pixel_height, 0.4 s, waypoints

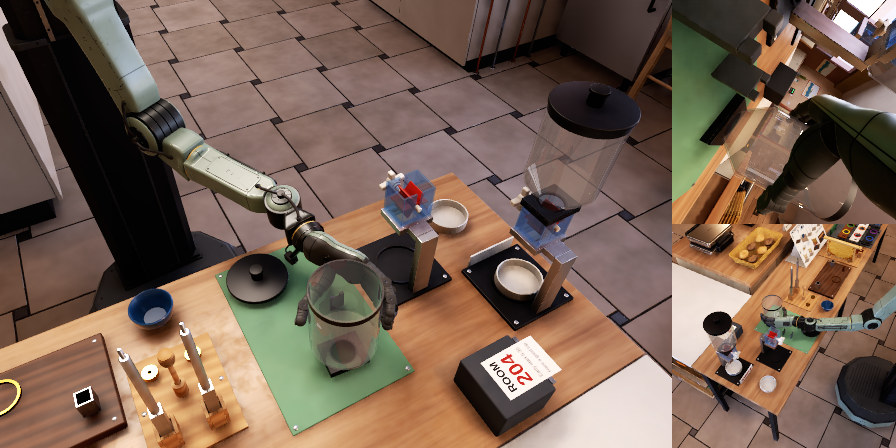R 19 766 492, -2 14 -99, 100 0 -2, 115, tips 19 -20 144, 27 131 146, 5 131 147, -16 133 142. Camera 878, 0 73 69, 100 0 0

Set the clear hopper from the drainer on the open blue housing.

R343321111500500500492t500515505i500491503m500494503r499490504
